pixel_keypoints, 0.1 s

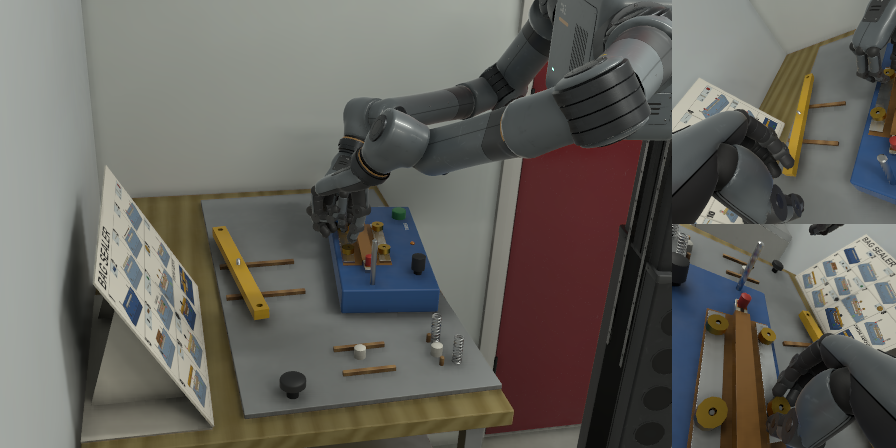R 17 -4 1728, -3 90 44, -49 37 -79, 18, tips 16 28 123, 25 62 124, 6 63 124, -14 42 56. L 8 10 1427, -3 90 44, 84 26 -48, 28, tips 17 -24 124, 26 -69 124, 6 -69 124, -13 -40 67. Base. Camera 840, 3 -90 -44

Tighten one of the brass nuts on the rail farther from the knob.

R509411499511486502504499497t500499500i500501500m500502500r500500500 L507407500515512501494502499t500501500i500500500m500500500r500500500 B500500500
